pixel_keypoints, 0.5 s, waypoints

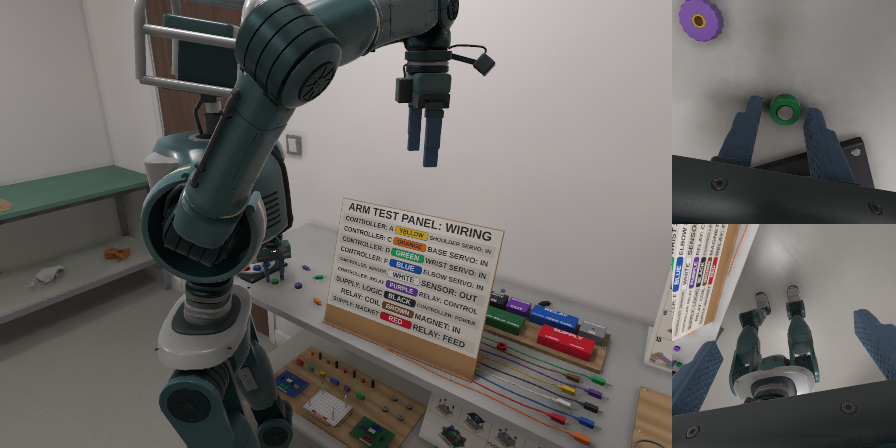R 140 -120 687, 0 93 37, 4 37 -93, 110. L -203 176 1391, 1 93 38, -95 12 -27, 35. Base. Camera 701, 0 -93 -37

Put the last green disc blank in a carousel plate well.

R589274500576378500593403500 L436531501435580504442579498 B500500500
